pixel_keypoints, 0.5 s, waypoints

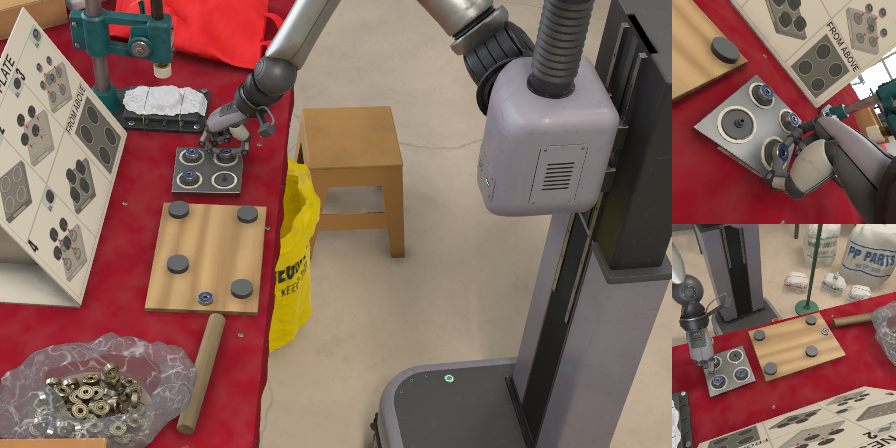R -193 -122 1990, 3 72 70, -99 -8 12, 10, tips 15 24 90, 14 55 92, 5 37 53, -9 36 47. Base. Camera 1322, 4 -72 -70

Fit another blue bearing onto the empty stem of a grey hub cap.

R390318500395398501385396500t500504498i501492497m500500500r500500499 B500500500
